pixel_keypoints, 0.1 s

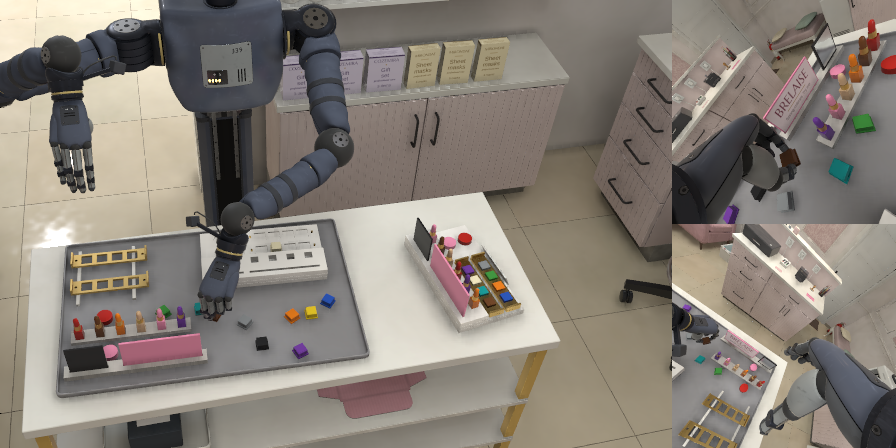R -497 -116 1576, -5 70 71, 22 70 -68, 96, tips 15 -12 123, 21 106 124, 4 106 125, -13 107 122, -28 104 102. L -274 195 1761, -6 75 66, 34 -60 72, 9, tips 15 -29 124, 15 -63 125, 7 -43 69, -10 -40 61, -21 -40 55. Base. Camera 1468, 5 -70 -71

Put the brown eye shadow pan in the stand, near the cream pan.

R243340500253385500254440500 L389542510393597507390606510t501487496i502512497m500500499r500500499l500500500 B500500500
